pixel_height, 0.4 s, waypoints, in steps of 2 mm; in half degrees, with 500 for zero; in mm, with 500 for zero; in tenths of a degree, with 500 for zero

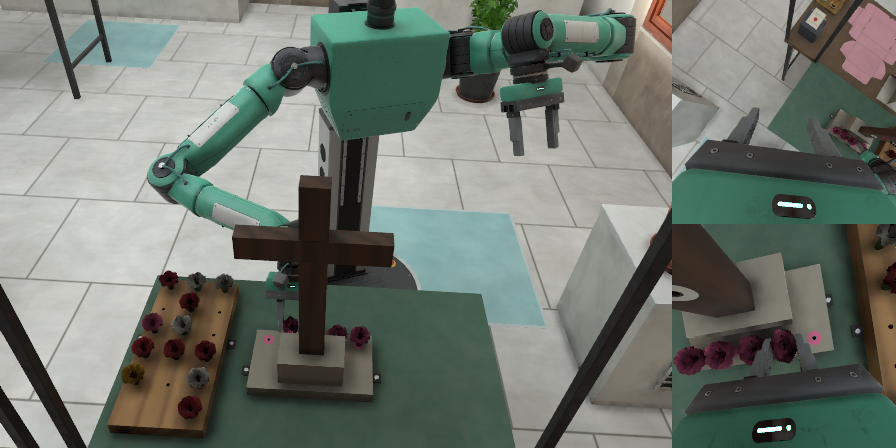R -62 963 771, -2 91 -42, -100 0 5, 33. L 409 542 888, 20 87 -46, -92 0 -39, 72. Base. Camera 1845, 3 65 76, 100 -4 0

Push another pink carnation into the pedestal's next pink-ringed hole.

R290329434500500500493 L535145651 B500500500
